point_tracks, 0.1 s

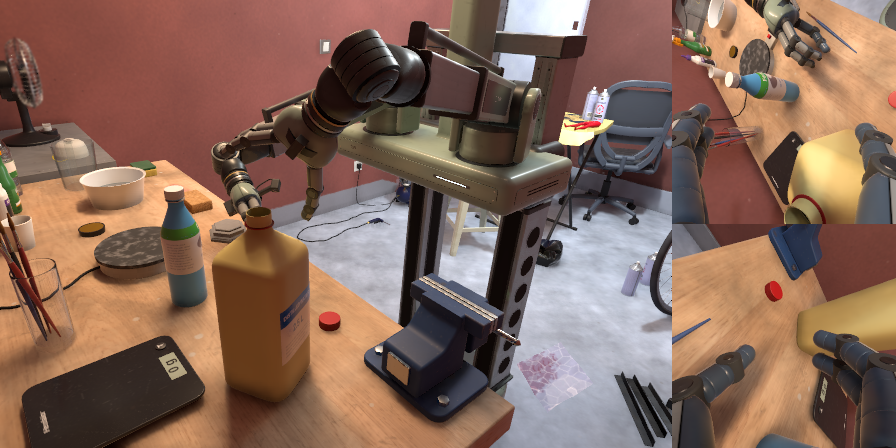R -138 39 901, 45 76 -46, -11 -47 -88, 52, tips 0 -35 145, 12 34 146, -12 34 146. L -98 -67 674, -54 44 72, 74 65 16, 126, tips 0 76 145, 12 -74 147, -12 -74 147. Camera 529, 1 -90 -43
0: (244.7, 198.4, 0.957)
1: (270.4, 249.8, 0.933)
2: (261.6, 234.3, 0.869)
3: (0.000, -0.035, 0.145)
4: (0.012, 0.034, 0.146)
5: (-0.012, 0.034, 0.146)
10: (309.1, 131.7, 0.588)
11: (306.2, 210.4, 0.685)
12: (231.6, 145.8, 0.662)
13: (0.000, 0.076, 0.145)
14: (0.012, -0.074, 0.147)
15: (-0.012, -0.074, 0.147)

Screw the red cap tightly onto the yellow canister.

0: (252.1, 201.7, 0.919)
1: (276.0, 258.8, 0.920)
2: (283.4, 241.9, 0.851)
3: (0.000, -0.041, 0.145)
4: (0.012, 0.039, 0.146)
5: (-0.012, 0.039, 0.146)
10: (346.7, 160.1, 0.558)
11: (322.5, 219.7, 0.673)
12: (245.2, 163.4, 0.599)
15: (-0.012, -0.074, 0.146)
